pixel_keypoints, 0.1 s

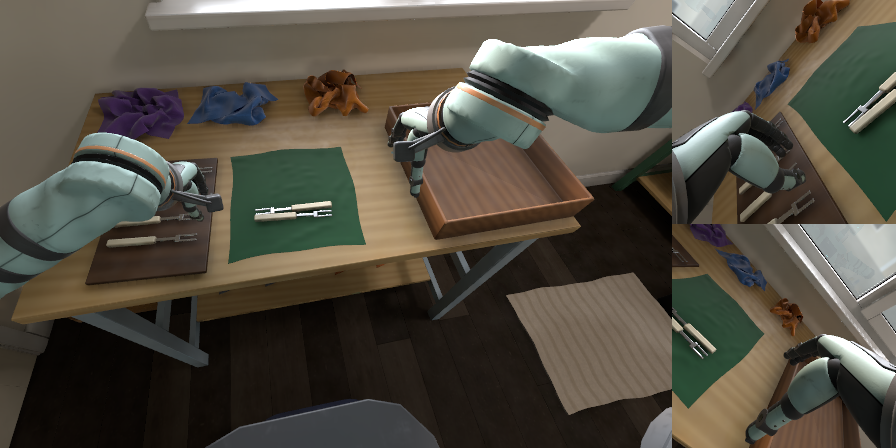R 101 -88 441, -5 54 84, -18 -83 53, 81, tips 13 -10 103, 18 89 104, 3 90 105. L -226 -31 497, -4 54 84, 17 83 -52, 28, tips 12 -19 105, 18 -60 106, 4 -59 105. Base. Camera 488, 5 -54 -84

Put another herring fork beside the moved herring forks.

R592298500578449500557375500 L296403484332502484337463490t500500500i500500500m500501500 B500500500
